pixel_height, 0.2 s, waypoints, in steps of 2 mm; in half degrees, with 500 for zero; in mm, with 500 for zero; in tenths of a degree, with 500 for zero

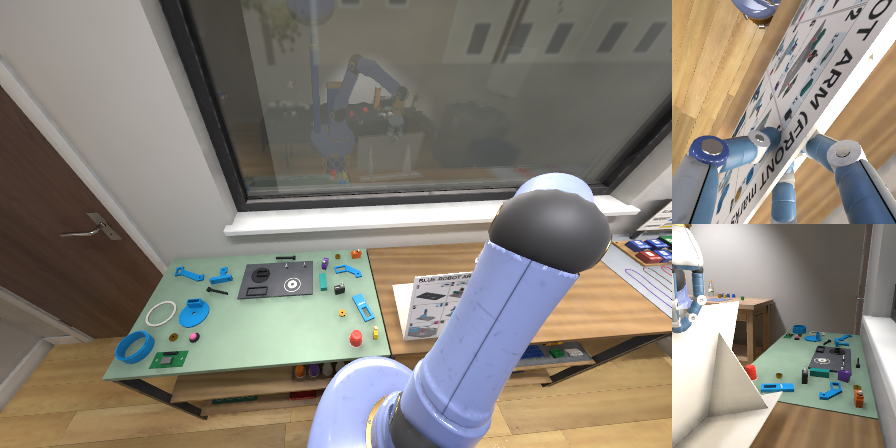R 440 539 384, 0 100 -4, -8 4 100, 0, tips 0 -11 145, 5 3 146, -5 3 146. Base. Camera 1623, 0 66 75, 100 0 0

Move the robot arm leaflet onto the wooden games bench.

R483271538496500500505t500513493i482490487m518490487 B500500500
